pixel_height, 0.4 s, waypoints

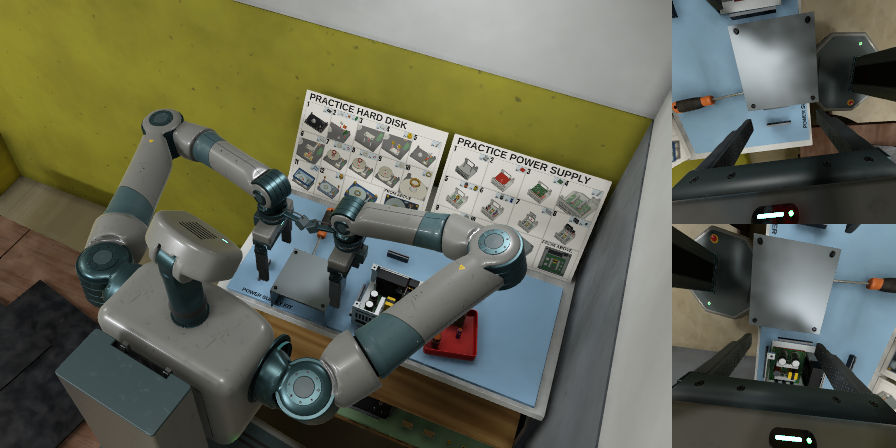R 73 1363 912, 1 100 0, 39 0 92, 118. L -102 1363 986, 0 100 0, -39 0 -92, 118. Base. Camera 1496, 3 78 63, 100 -4 0

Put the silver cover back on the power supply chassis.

R342294077500500501500 L277270077499501500500 B500500500
